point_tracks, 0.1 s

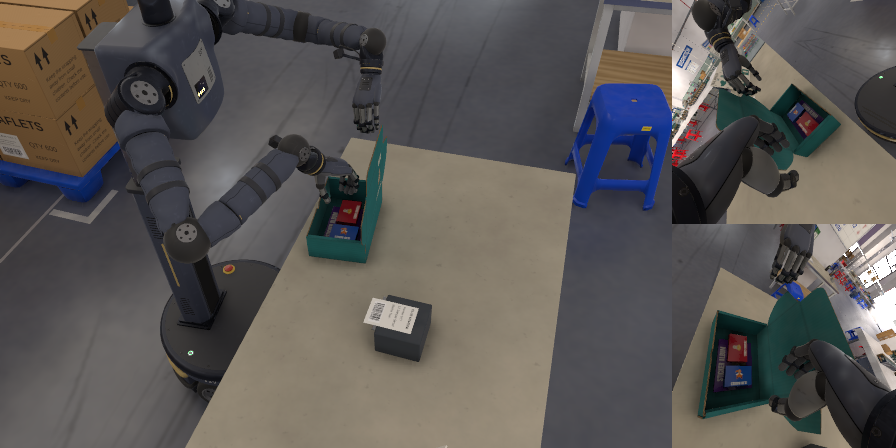R -2 -79 1555, 13 75 65, 73 -52 45, 40, tips 15 20 124, 21 74 125, 4 75 125, -12 75 122, -27 77 109. L 87 -286 1743, 20 72 66, 36 -68 64, 38, tips 15 -21 124, 21 -73 125, 4 -74 126, -12 -75 122, -28 -77 109. Base. Camera 1264, -7 -70 -71
0: (327.6, 152.9, 1.477)
1: (325.7, 197.8, 1.542)
2: (342.8, 186.1, 1.568)
3: (0.015, 0.020, 0.124)
4: (0.021, 0.074, 0.125)
5: (0.004, 0.075, 0.125)
6: (-0.012, 0.075, 0.122)
7: (-0.027, 0.077, 0.109)
10: (358.5, 85.2, 1.664)
11: (369.1, 116.3, 1.762)
12: (362.4, 128.0, 1.725)
13: (0.015, -0.021, 0.124)
14: (0.021, -0.073, 0.125)
15: (0.004, -0.074, 0.126)
16: (-0.012, -0.075, 0.122)
17: (-0.028, -0.077, 0.109)
base: (0.000, 0.000, 0.000)

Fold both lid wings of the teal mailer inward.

0: (325.6, 151.4, 1.465)
1: (326.4, 197.5, 1.526)
2: (340.8, 184.1, 1.558)
5: (0.004, 0.075, 0.124)
10: (360.6, 84.6, 1.661)
11: (373.3, 116.4, 1.755)
12: (362.9, 128.1, 1.720)
13: (0.015, -0.019, 0.124)
14: (0.021, -0.074, 0.125)
